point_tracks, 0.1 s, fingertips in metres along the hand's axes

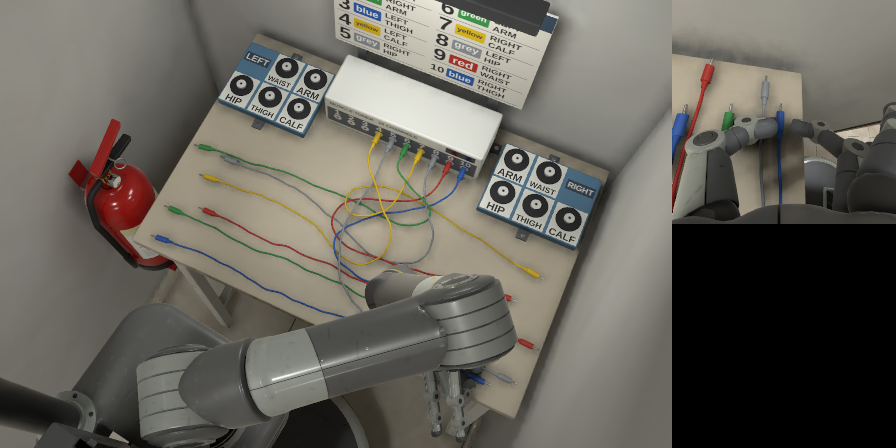R 270 300 1433, 60 64 48, -44 77 -46, 14, tips 0 -20 157, 30 125 157, 0 18 160, -30 123 158. Base. Camera 1470, -3 -36 -93
0: (441.2, 342.9, 1.375)
1: (477.4, 369.8, 1.441)
2: (471.1, 385.1, 1.425)
3 thumb: (0.000, -0.020, 0.157)
4 index: (0.030, 0.125, 0.157)
5 middle: (0.000, 0.018, 0.160)
6 ring: (-0.030, 0.123, 0.158)
base: (0.000, 0.000, 0.000)

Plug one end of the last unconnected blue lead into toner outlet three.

0: (441.1, 344.3, 1.381)
1: (476.7, 372.0, 1.446)
2: (471.4, 384.9, 1.433)
3 thumb: (0.000, -0.016, 0.157)
4 index: (0.030, 0.124, 0.157)
5 middle: (0.000, 0.014, 0.160)
6 ring: (-0.030, 0.125, 0.157)
